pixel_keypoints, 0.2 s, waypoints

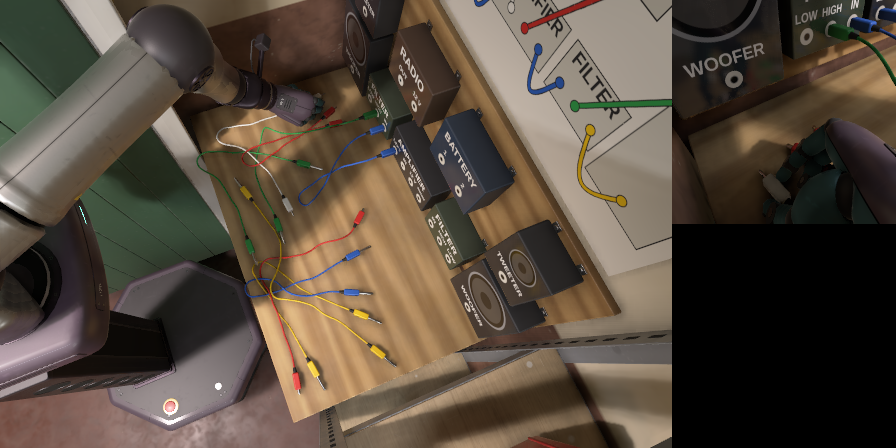R -56 -302 1018, 28 -31 91, 88 46 -11, 9, tips 16 30 125, 15 64 126, 6 44 74, -10 40 66, -21 39 59. Base. Camera 892, 4 -30 -95

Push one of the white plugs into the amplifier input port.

R458315500472309500480314501t499505500i500495500m500500500r500500500l500500499 B500500500
